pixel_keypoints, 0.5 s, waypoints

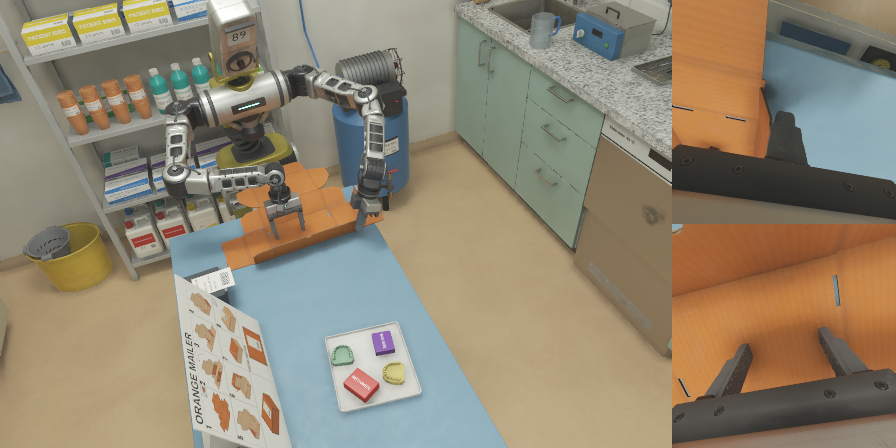R -151 23 1738, 17 83 53, -93 31 -18, 80. L 73 7 1677, -18 80 57, 34 59 -73, 0. Base. Camera 1165, -11 -74 -66

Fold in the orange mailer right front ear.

R446467504469506504437521504 L512441523506491523504486522 B499500500
